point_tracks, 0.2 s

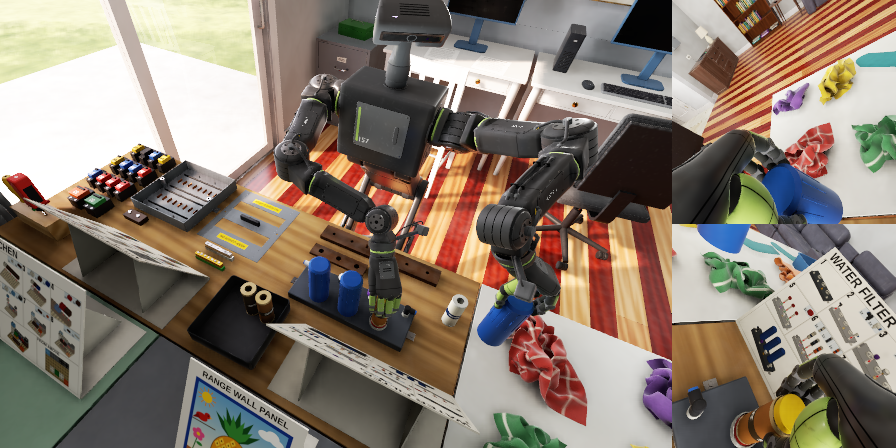R 127 198 857, -5 69 72, 14 72 -68, 38, tips 15 19 124, 21 72 126, 4 72 125, -12 72 122, -28 73 109. L 355 160 655, -6 68 73, -99 -12 3, 51, tips 15 -14 124, 21 -79 125, 4 -80 125, -13 -74 122, -28 -76 109. Base. Camera 891, 5 -69 -72
0: (392.8, 273.3, 0.770)
1: (382.0, 290.7, 0.877)
2: (387.4, 310.6, 0.838)
3: (0.015, 0.019, 0.124)
4: (0.021, 0.072, 0.126)
5: (0.004, 0.072, 0.125)
6: (-0.012, 0.072, 0.122)
7: (-0.028, 0.073, 0.109)
10: (548.0, 269.1, 0.568)
11: (497.9, 302.6, 0.657)
12: (534.4, 307.2, 0.654)
13: (0.015, -0.014, 0.124)
14: (0.021, -0.079, 0.125)
15: (0.004, -0.080, 0.125)
16: (-0.013, -0.074, 0.122)
17: (-0.028, -0.076, 0.109)
base: (0.000, 0.000, 0.000)

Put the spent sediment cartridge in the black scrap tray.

0: (392.8, 273.4, 0.770)
1: (382.7, 293.3, 0.872)
2: (386.6, 307.8, 0.843)
3: (0.015, 0.018, 0.124)
4: (0.021, 0.071, 0.126)
5: (0.004, 0.067, 0.125)
6: (-0.012, 0.067, 0.122)
7: (-0.028, 0.068, 0.109)
10: (548.1, 269.0, 0.568)
11: (501.8, 303.0, 0.656)
12: (530.7, 306.6, 0.654)
13: (0.018, -0.053, 0.113)
14: (0.020, -0.057, 0.120)
15: (0.005, -0.068, 0.122)
16: (-0.013, -0.070, 0.121)
